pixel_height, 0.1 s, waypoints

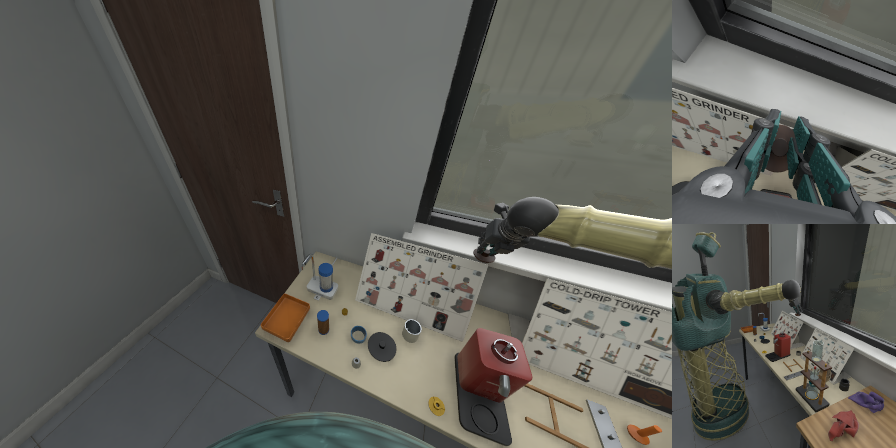R 474 476 518, 20 84 51, 93 0 -37, 21. Base. Camera 843, 0 60 80, 100 0 0

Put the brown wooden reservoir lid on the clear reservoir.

R487245367500499500490 B500500446
